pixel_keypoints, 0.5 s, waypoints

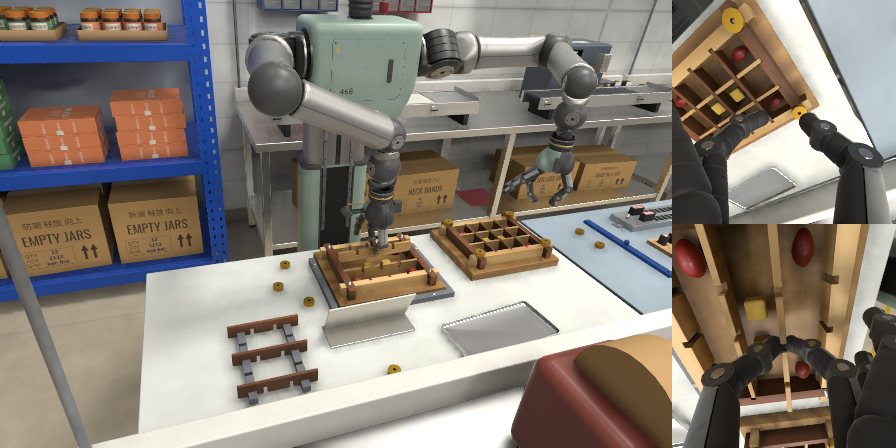R 102 58 1173, -4 82 57, -31 -55 77, 0, tips 0 -10 144, 23 78 145, 0 7 146, -23 79 145. L 574 -70 1249, -5 86 50, 94 21 -28, 28, tips 0 24 145, 23 -101 131, 0 -22 147, -23 -103 129. Base. Camera 713, 4 -86 -50

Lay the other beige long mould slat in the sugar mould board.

R542480506538541505536534505t500511495i500500500m500481490r500501500 L718400500713463501697458499t500500500i500498498m500501500r500499500 B500499500
